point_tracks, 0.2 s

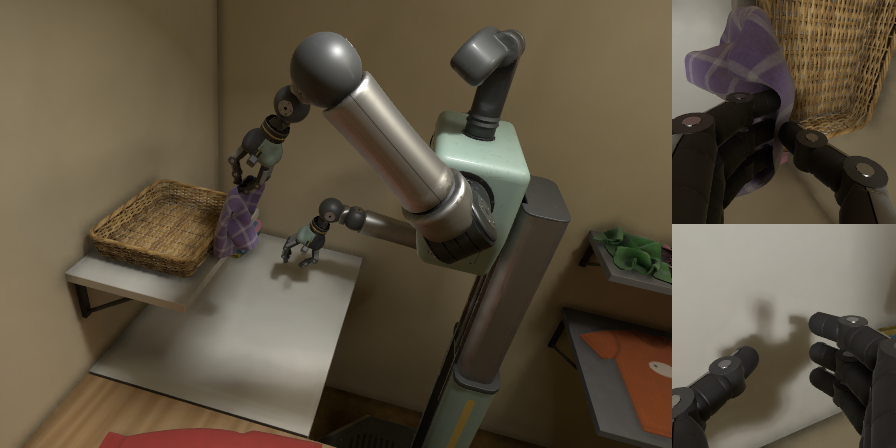R -134 117 1491, -51 68 52, -84 -53 -14, 36, tips 0 -28 145, 23 26 146, 0 26 147, -23 26 147. L -224 -102 1058, -57 63 53, -79 -60 -13, 0, tips 0 5 144, 23 -11 147, 0 -12 149, -23 -11 147. Base. Camera 1833, 13 -84 -53
0: (312.1, 234.1, 1.428)
1: (301.7, 262.5, 1.495)
2: (287.3, 253.8, 1.487)
3: (0.000, -0.028, 0.145)
4: (0.023, 0.026, 0.146)
5: (0.000, 0.026, 0.147)
6: (-0.023, 0.026, 0.147)
10: (264.6, 142.7, 0.994)
11: (236.2, 177.0, 1.057)
12: (243.2, 182.2, 1.059)
13: (0.000, 0.005, 0.144)
14: (0.023, -0.011, 0.147)
15: (0.000, -0.012, 0.149)
16: (-0.023, -0.011, 0.147)
base: (0.000, 0.000, 0.000)

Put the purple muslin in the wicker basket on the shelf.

0: (312.1, 234.0, 1.428)
1: (301.7, 262.6, 1.495)
2: (287.2, 253.8, 1.487)
10: (259.0, 143.2, 0.997)
11: (231.2, 177.5, 1.060)
12: (238.2, 182.6, 1.062)
13: (0.000, -0.009, 0.136)
15: (0.000, 0.004, 0.142)
